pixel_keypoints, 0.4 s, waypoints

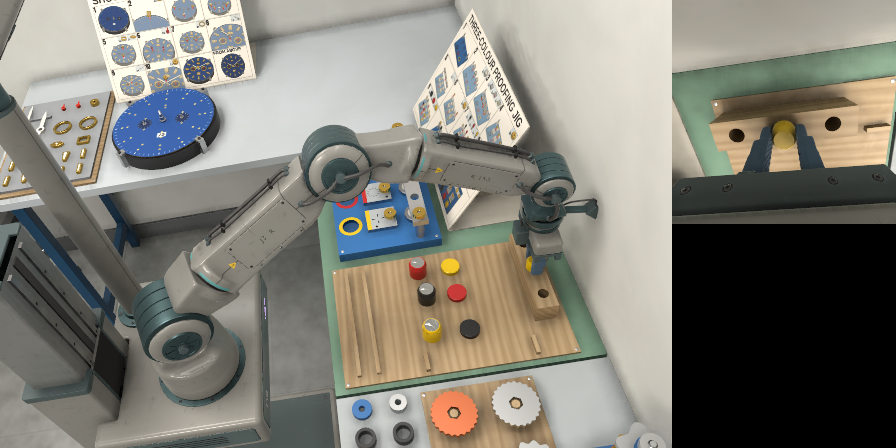R 377 71 1160, 14 64 75, 5 76 -65, 26. Base. Camera 1037, -14 -64 -75

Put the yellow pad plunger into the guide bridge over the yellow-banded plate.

R700439445692500442695513456 B500500500
